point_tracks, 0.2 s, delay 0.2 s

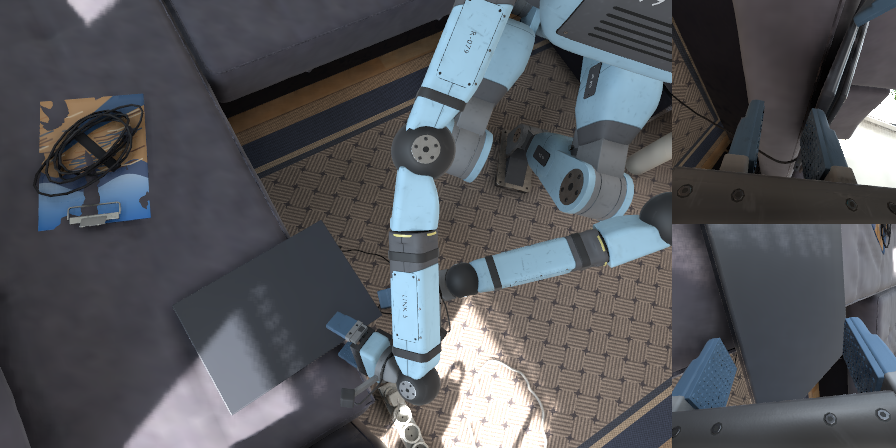R 13 225 863, -75 -30 58, -23 -72 -66, 94. L 111 167 967, -94 27 20, -26 -20 -94, 35. Camera 941, 11 -29 -95
0: (391.8, 365.8, 0.793)
1: (347.6, 351.0, 0.900)
2: (335.2, 319.7, 0.825)
10: (438.3, 285.4, 0.942)
11: (383.1, 297.7, 0.941)
12: (386.8, 298.6, 0.993)

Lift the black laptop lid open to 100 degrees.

0: (389.8, 361.7, 0.794)
1: (345.9, 347.4, 0.902)
2: (333.4, 315.9, 0.827)
10: (435.7, 287.0, 0.940)
11: (380.3, 299.3, 0.938)
12: (384.1, 300.1, 0.990)
